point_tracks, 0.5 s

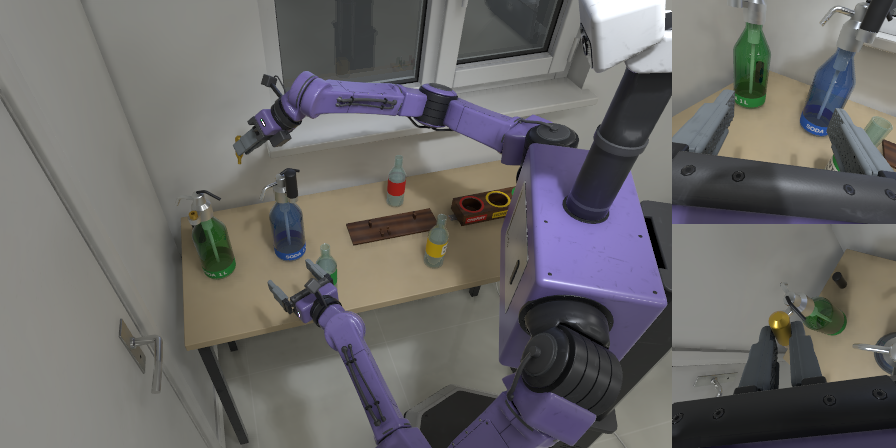R -208 -173 1068, -75 43 51, 46 -22 86, 16. L -104 122 1106, -59 -47 66, 80 -44 41, 94. Base. Camera 1075, -2 -70 -72
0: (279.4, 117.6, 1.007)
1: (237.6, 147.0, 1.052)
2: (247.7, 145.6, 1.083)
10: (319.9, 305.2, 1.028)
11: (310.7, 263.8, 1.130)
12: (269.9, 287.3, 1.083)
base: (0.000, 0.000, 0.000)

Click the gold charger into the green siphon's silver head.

0: (231.0, 171.1, 1.048)
1: (193.9, 194.3, 1.099)
2: (197.0, 188.8, 1.114)
10: (320.0, 305.2, 1.028)
11: (310.8, 263.8, 1.130)
12: (269.9, 287.3, 1.083)
